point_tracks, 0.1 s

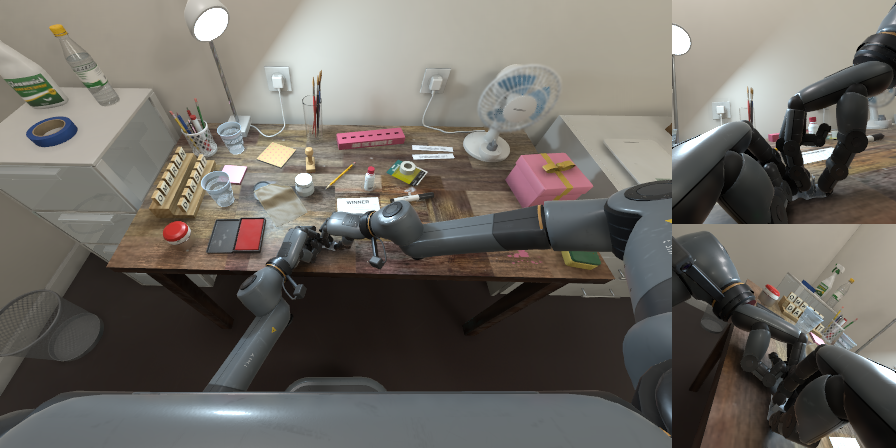R -7 53 711, -20 49 85, -88 -47 6, 7, tips 17 36 123, 25 59 125, 6 59 124, -13 40 67. L -39 46 729, 63 0 78, 4 100 -3, 0, tips 24 -44 81, 23 -41 121, 6 -44 75, -13 -40 67. Base. Head 0 55. Camera 632, 0 -58 -82
0: (342.6, 220.6, 0.609)
1: (336.8, 245.3, 0.710)
2: (327.9, 240.6, 0.712)
3: (0.017, 0.036, 0.123)
4: (0.025, 0.059, 0.125)
5: (0.006, 0.059, 0.124)
6: (-0.013, 0.040, 0.067)
10: (286.8, 242.4, 0.636)
11: (320.8, 243.5, 0.729)
12: (320.5, 236.1, 0.730)
13: (0.024, -0.044, 0.081)
14: (0.023, -0.041, 0.121)
15: (0.006, -0.044, 0.075)
16: (-0.013, -0.040, 0.067)
base: (0.000, 0.000, 0.000)
head: (-0.001, 0.958)

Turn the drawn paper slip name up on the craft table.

0: (338.7, 219.1, 0.611)
1: (336.1, 245.1, 0.711)
2: (327.4, 240.8, 0.714)
4: (0.025, 0.058, 0.125)
6: (-0.013, 0.040, 0.066)
10: (287.1, 243.5, 0.639)
11: (320.6, 244.7, 0.733)
12: (320.4, 237.4, 0.733)
13: (0.024, -0.044, 0.080)
14: (0.022, -0.033, 0.116)
